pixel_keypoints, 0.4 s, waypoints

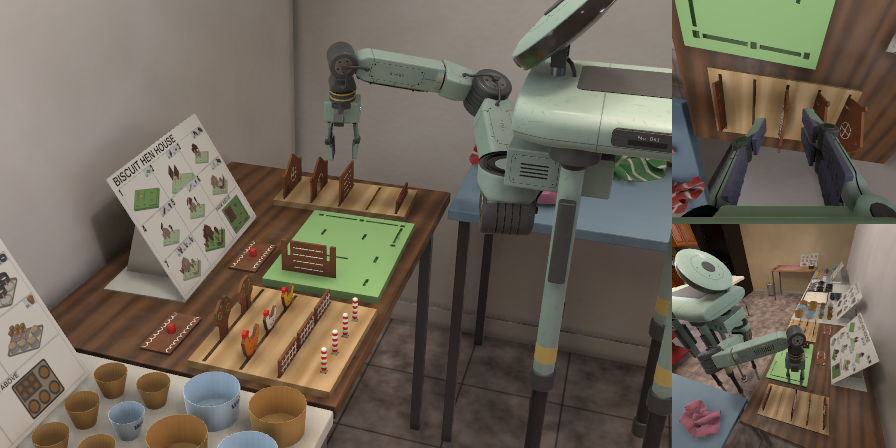R 18 -184 2064, 2 81 59, -99 -7 12, 45. Base. Camera 926, 1 -89 -45

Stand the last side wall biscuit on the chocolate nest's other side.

R507338526521401523496397527 B500500500
